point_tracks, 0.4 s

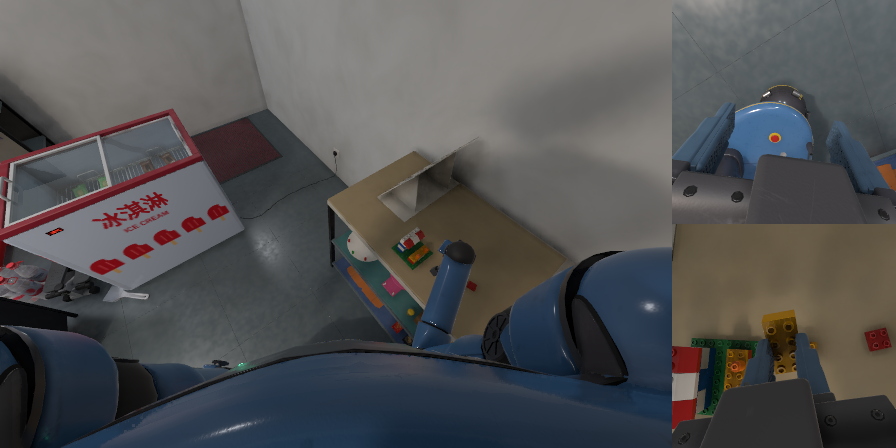R 437 106 844, 38 9 92, 75 56 -36, 25. L -460 616 888, 0 55 84, 6 -84 54, 94. Base. Camera 1733, 0 -55 -83
0: (454.5, 252.3, 0.734)
1: (445.4, 247.7, 0.852)
2: (456.5, 254.8, 0.836)
10: (204.3, 379.6, 0.788)
11: (223.9, 361.5, 0.919)
12: (214.0, 396.5, 0.857)
base: (0.000, 0.000, 0.000)

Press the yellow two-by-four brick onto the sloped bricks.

0: (453.8, 250.8, 0.740)
1: (446.2, 247.6, 0.857)
2: (454.5, 252.9, 0.845)
10: (204.9, 378.0, 0.790)
11: (224.3, 360.5, 0.922)
12: (214.4, 395.3, 0.859)
base: (0.002, 0.000, -0.001)
